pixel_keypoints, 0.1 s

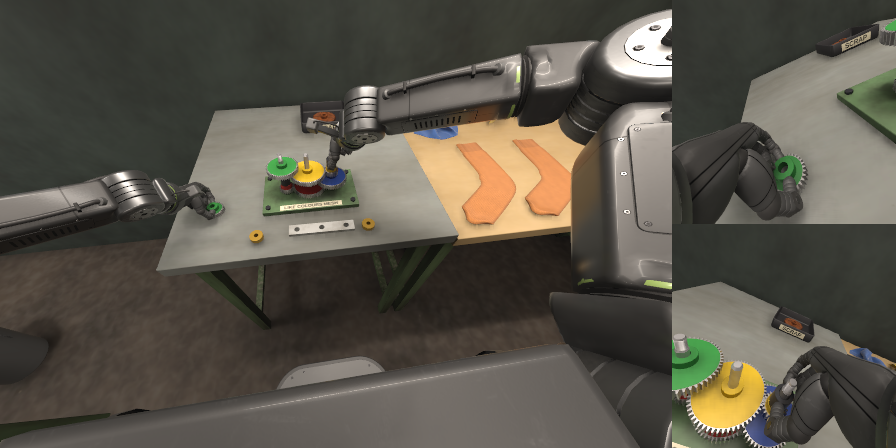R -14 -154 552, -30 56 77, 4 -80 60, 15, tips 15 20 91, 15 56 93, 5 38 53, -8 35 47, -18 35 43. L -314 -39 580, 28 50 82, 30 77 -57, 12, tips 14 -21 90, 14 -55 91, 6 -37 61, -8 -34 54, -18 -33 49. Base. Camera 452, 0 -60 -80

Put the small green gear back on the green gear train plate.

R509313422492398430493382441t499493499i499508499m500499503r500500501l500499502 L339430502379481507379472495t501486495i503515493m500500498r500500498l500500499 B500500500
